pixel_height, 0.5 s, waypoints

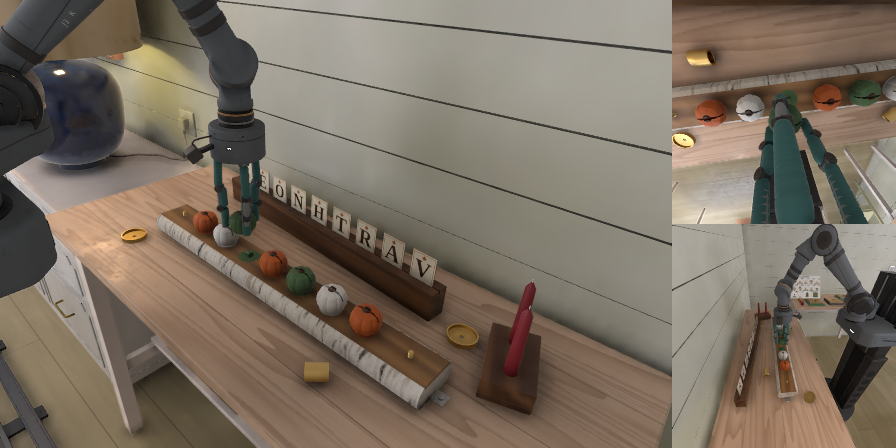R -174 444 796, -2 100 -1, 99 2 -12, 52. Base. Camera 570, 1 49 87, 100 -3 0

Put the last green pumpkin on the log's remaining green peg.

R247232099500512499495 B500500500
